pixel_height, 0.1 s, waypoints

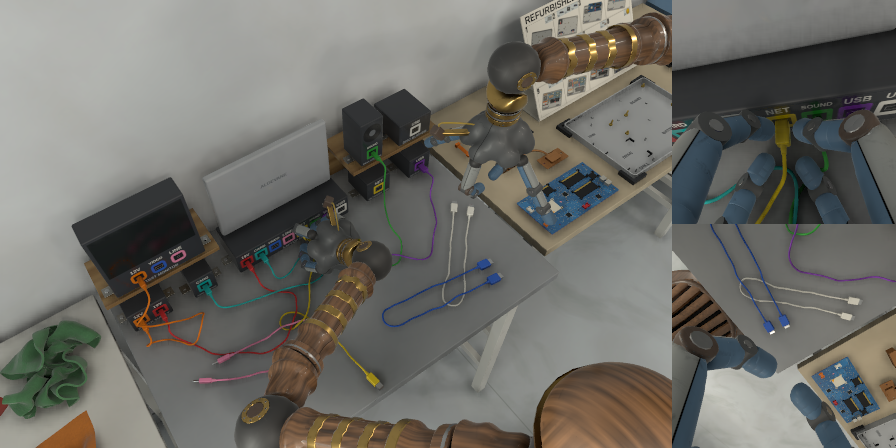R 255 886 760, 0 100 0, 72 0 70, 25, tips 0 -23 163, 146 0 157, 0 23 163, -143 0 160. L -117 1139 825, -50 58 64, 47 -44 77, 33, tips 0 26 179, 26 0 179, 0 -27 179, -31 0 176. Base. Camera 1184, -4 80 60, 100 5 0

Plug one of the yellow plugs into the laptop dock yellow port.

R478194291500499500501t500500499i500500500m500500500r496500496 L311236050499500499499t500500500i500500500m500501500r499501502 B500500500
